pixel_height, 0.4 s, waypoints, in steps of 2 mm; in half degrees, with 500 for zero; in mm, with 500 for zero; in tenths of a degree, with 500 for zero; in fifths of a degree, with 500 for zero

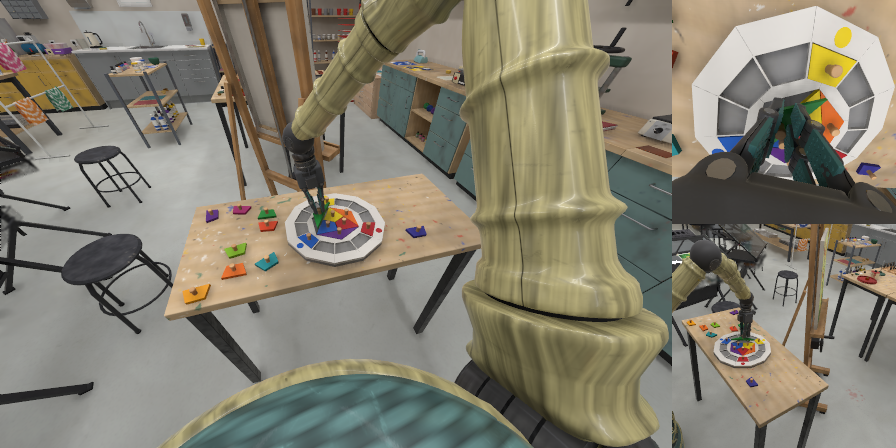R -63 474 601, 17 98 -4, 95 -15 27, 13. Base. Head -21 43. Camera 1349, 0 68 73, 100 0 0

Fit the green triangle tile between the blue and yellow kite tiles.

R317206433500500500487 B500500500 E501500
